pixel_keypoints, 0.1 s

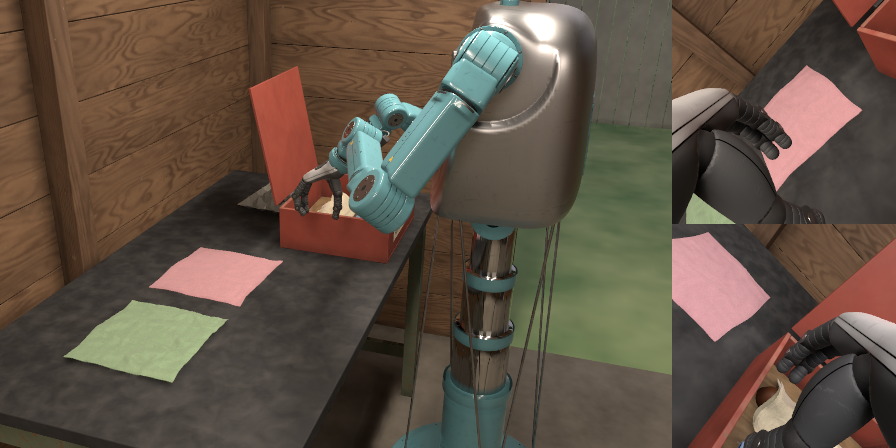R 29 -103 1779, -1 92 39, -96 -11 24, 61, tips 15 9 124, 21 85 125, 4 85 125. L -37 -30 1606, -1 92 39, 92 16 -36, 62, tips 15 -8 125, 21 -85 126, 4 -85 125. Base. Camera 1618, 1 -92 -39

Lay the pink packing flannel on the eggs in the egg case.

R511373500526442500494437501t500500500i500500500m500500500 L483406500500484500466476501t500500500i500500500m500500500 B508548497
